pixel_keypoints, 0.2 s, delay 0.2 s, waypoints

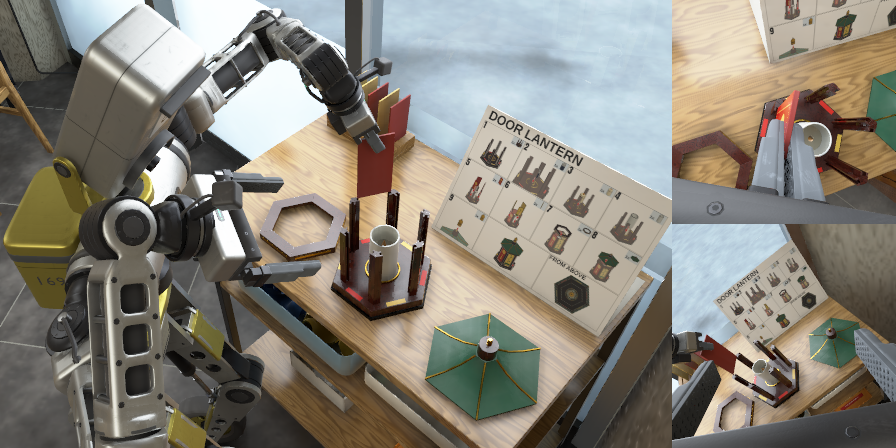R -55 2 792, 76 -2 65, 39 82 -43, 110. L 75 -149 1241, 45 51 74, 27 71 -65, 3. Base. Camera 1133, -1 -67 -74

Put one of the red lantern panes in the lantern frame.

R363504500 L511338519540402519537392516 B500500500
